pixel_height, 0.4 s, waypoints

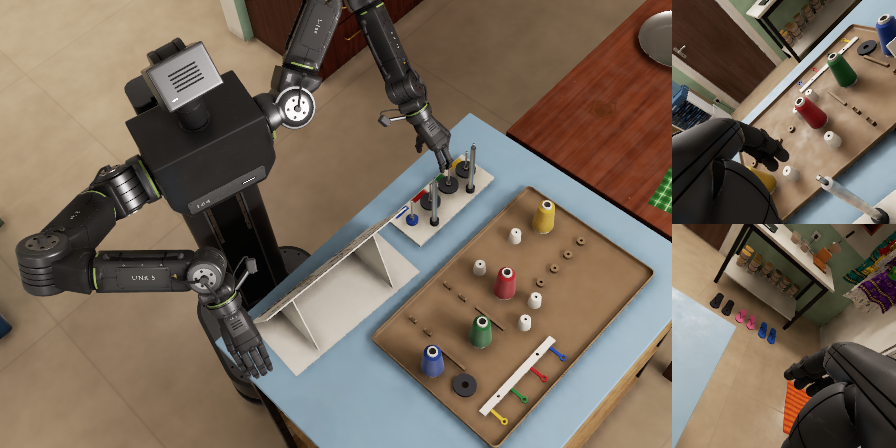R -299 1340 572, 0 100 0, 49 0 -87, 81, tips 13 -10 103, 18 89 104, 3 90 105, -11 90 102, -24 88 86. L 75 1497 1114, 0 100 1, -69 0 73, 69, tips 13 2 105, 20 -80 105, 6 -80 105, -8 -33 55, -18 -32 50. Base. Camera 1763, -9 84 53, 99 11 0

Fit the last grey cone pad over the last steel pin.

R255347423 L439196264498500501501t500500500i500500500r500500500l500500500 B500500500
